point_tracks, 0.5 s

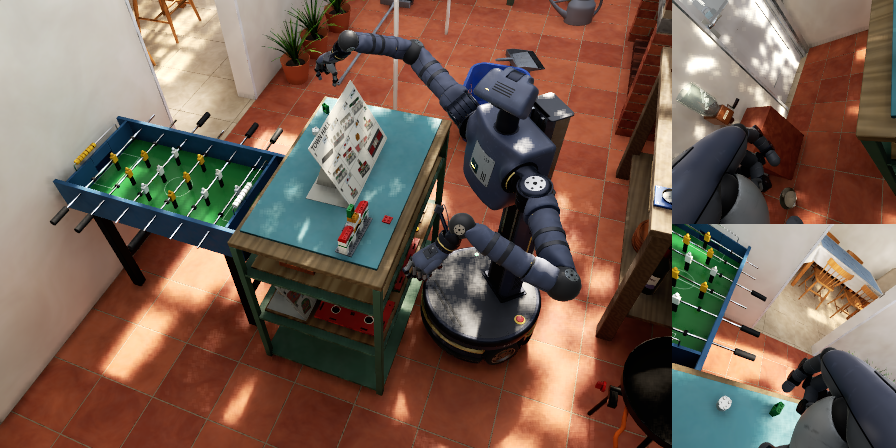R -34 -554 2136, 6 65 75, -77 -45 46, 37, tips 15 11 124, 15 83 125, 6 43 74, -10 41 66, -21 39 60. L 262 151 1687, 7 65 76, 94 -30 16, 35, tips 15 -12 111, 15 -81 112, 6 -43 74, -10 -40 66, -21 -39 59. Base. Camera 2437, -7 -65 -76
0: (323.7, 51.6, 2.045)
1: (331.8, 81.7, 2.123)
2: (320.5, 76.7, 2.149)
3: (0.015, 0.011, 0.124)
4: (0.015, 0.083, 0.125)
5: (0.006, 0.043, 0.074)
6: (-0.010, 0.041, 0.066)
7: (-0.021, 0.039, 0.060)
10: (423.1, 248.6, 1.596)
11: (429.5, 269.9, 1.691)
12: (412.8, 275.5, 1.682)
13: (0.015, -0.012, 0.111)
14: (0.015, -0.081, 0.112)
15: (0.006, -0.043, 0.074)
16: (-0.010, -0.040, 0.066)
17: (-0.021, -0.039, 0.059)
base: (0.000, 0.000, 0.000)

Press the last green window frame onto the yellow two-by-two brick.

0: (321.0, 56.9, 2.194)
1: (328.1, 85.1, 2.270)
2: (318.7, 79.7, 2.299)
10: (423.1, 248.6, 1.596)
11: (429.5, 269.8, 1.691)
12: (412.8, 275.5, 1.682)
15: (0.006, -0.043, 0.073)
17: (-0.021, -0.039, 0.060)
